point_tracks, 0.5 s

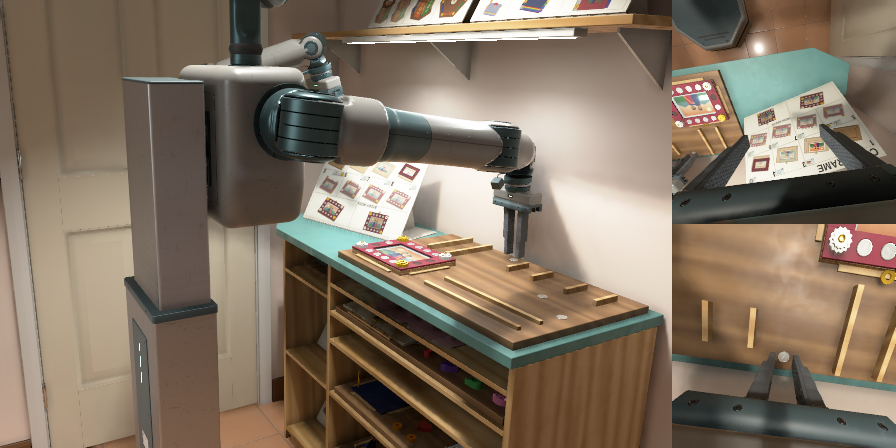R 469 71 1682, 2 96 26, -49 -22 84, 30. L 0 -275 1909, 25 89 38, -49 -22 84, 128. Base. Camera 524, 2 -97 -25
0: (515.6, 205.9, 1.650)
1: (520.1, 252.6, 1.661)
2: (506.4, 247.8, 1.703)
10: (324.7, 92.2, 1.864)
11: (323.1, 128.7, 1.972)
12: (347.4, 133.7, 1.847)
base: (0.000, 0.000, 0.000)

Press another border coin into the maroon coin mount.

0: (515.6, 211.3, 1.653)
1: (520.2, 257.9, 1.664)
2: (506.5, 253.0, 1.706)
10: (324.8, 92.2, 1.864)
11: (323.1, 128.7, 1.972)
12: (347.4, 133.7, 1.847)
